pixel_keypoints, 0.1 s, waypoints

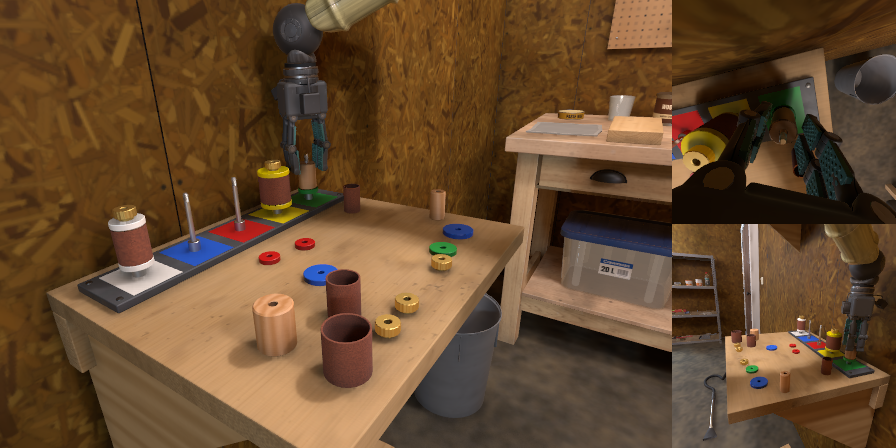R -58 -122 839, 4 93 37, 91 -18 37, 43. Base. Camera 1165, -4 -93 -37

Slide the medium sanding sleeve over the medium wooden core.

R466271399454381405487375407 B500500500
